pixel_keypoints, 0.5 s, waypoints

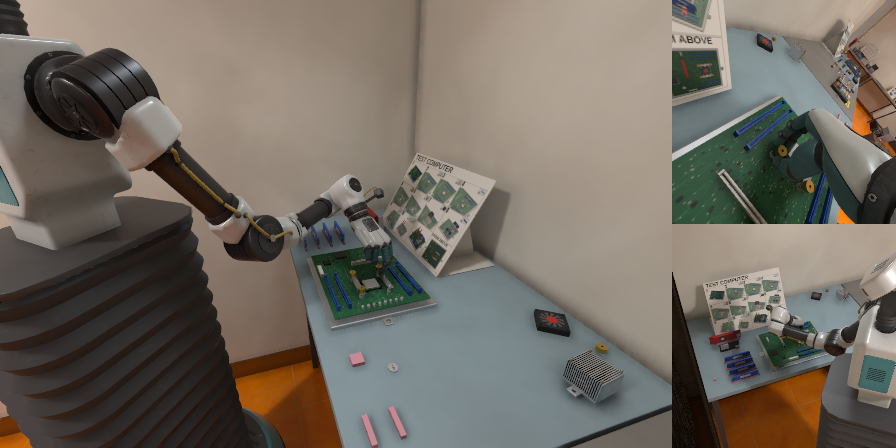R 117 113 846, 7 92 37, 57 27 -77, 13, tips 14 33 124, 24 60 125, 6 62 126, -10 43 56, -22 42 51. Base. Camera 510, -6 -91 -41

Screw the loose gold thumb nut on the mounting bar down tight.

R540501492534563480548559515t500496500i500503500m500502500r500498505l500498505 B500500500
